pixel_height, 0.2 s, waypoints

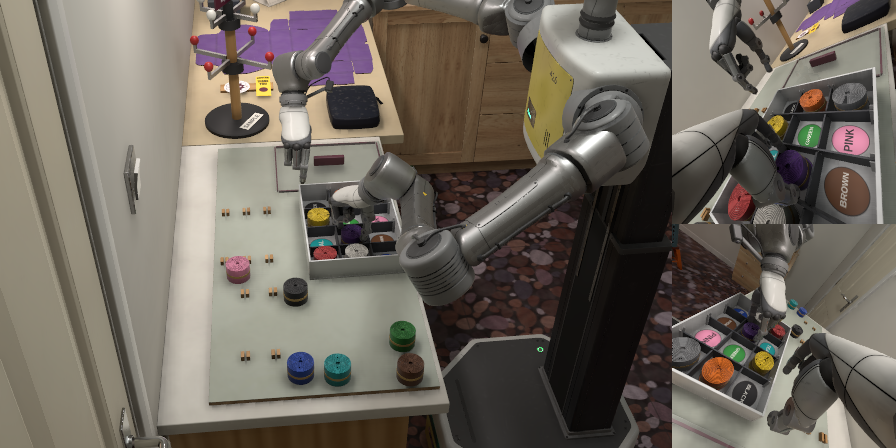R -75 1089 1586, 0 100 -1, 4 -1 -100, 39, tips 12 12 134, 16 89 136, 7 47 80, -11 43 71. L 41 1159 1444, 0 100 -1, 79 0 -62, 34, tips 13 -15 134, 16 -83 136, 7 -49 68, -11 -47 61. Base. Camera 1217, 0 62 78, 100 0 0

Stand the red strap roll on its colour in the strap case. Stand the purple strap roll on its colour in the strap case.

R301169126500499501499t500499500i500500500m500500500r500501500 L351222078501500500509t499505500i500493500m500501506r500503507 B500500500
